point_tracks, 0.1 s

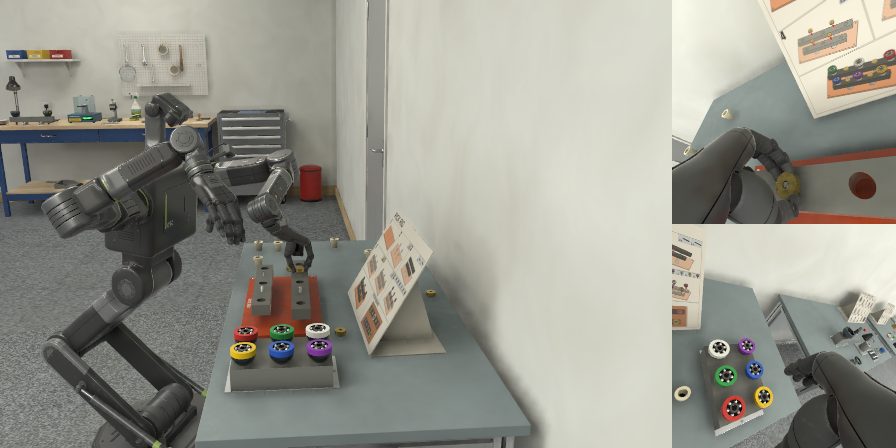R -255 20 1400, 1 96 27, 72 18 -67, 96, tips 15 -12 123, 21 106 124, 4 106 125, -13 107 122, -28 104 102. L -113 133 1864, 0 96 26, -86 14 -50, 22, tips 16 -30 123, 23 -66 125, 6 -67 125, -10 -40 63, -21 -39 57. Base. Camera 706, -1 -97 -26
0: (220.6, 180.1, 1.368)
1: (208.8, 226.9, 1.439)
2: (239.0, 236.7, 1.361)
3: (0.015, -0.012, 0.123)
4: (0.021, 0.106, 0.124)
5: (0.004, 0.106, 0.125)
6: (-0.013, 0.107, 0.122)
7: (-0.028, 0.104, 0.102)
10: (296.9, 228.7, 1.833)
11: (291.6, 267.9, 1.854)
12: (303.8, 265.5, 1.875)
13: (0.016, -0.030, 0.123)
14: (0.023, -0.066, 0.125)
15: (0.006, -0.067, 0.125)
16: (-0.010, -0.040, 0.063)
17: (-0.021, -0.039, 0.057)
base: (0.000, 0.000, 0.000)

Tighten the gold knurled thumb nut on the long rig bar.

0: (220.8, 180.2, 1.368)
1: (208.9, 227.1, 1.439)
2: (239.1, 236.8, 1.361)
10: (297.4, 228.3, 1.833)
11: (293.6, 266.4, 1.863)
12: (302.4, 266.3, 1.864)
13: (0.018, -0.055, 0.113)
14: (0.022, -0.054, 0.121)
15: (0.006, -0.053, 0.119)
16: (-0.010, -0.040, 0.061)
17: (-0.020, -0.039, 0.055)
